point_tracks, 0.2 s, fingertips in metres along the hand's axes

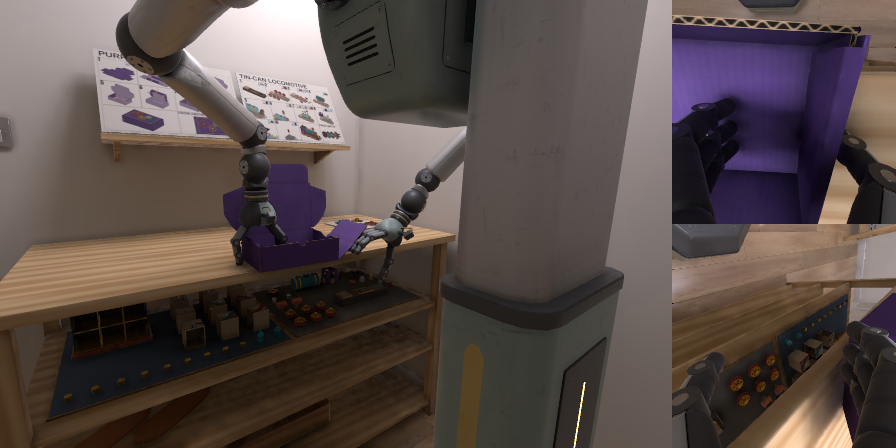R 95 110 958, -62 76 -21, -63 -63 -46, 116, tips 0 -68 145, 23 66 146, 0 65 147, -23 65 147. L -201 85 864, 1 98 19, -86 11 -50, 90, tips 0 54 145, 23 -53 147, 0 -53 147, -23 -53 147. Base. Camera 1059, 1 -98 -18
0: (391.2, 229.1, 0.982)
1: (380.5, 273.3, 0.989)
2: (353.6, 246.5, 0.927)
3 thumb: (0.000, -0.068, 0.145)
4 index: (0.023, 0.066, 0.146)
5 middle: (0.000, 0.065, 0.147)
6 ring: (-0.023, 0.065, 0.147)
10: (256.4, 210.4, 0.841)
11: (238.0, 258.5, 0.837)
12: (278.5, 252.1, 0.891)
13 thumb: (0.000, 0.054, 0.145)
14 index: (0.023, -0.053, 0.147)
15 middle: (0.000, -0.053, 0.147)
16 ring: (-0.023, -0.053, 0.147)
base: (0.000, 0.000, 0.000)

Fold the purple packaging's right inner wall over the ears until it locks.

0: (390.2, 222.5, 0.974)
1: (379.6, 267.2, 0.980)
2: (352.0, 239.6, 0.919)
5 middle: (0.000, 0.066, 0.147)
6 ring: (-0.023, 0.067, 0.146)
10: (257.2, 212.9, 0.844)
11: (237.7, 260.6, 0.837)
12: (278.0, 255.3, 0.891)
14 index: (0.023, -0.051, 0.147)
15 middle: (0.000, -0.051, 0.147)
16 ring: (-0.023, -0.054, 0.147)
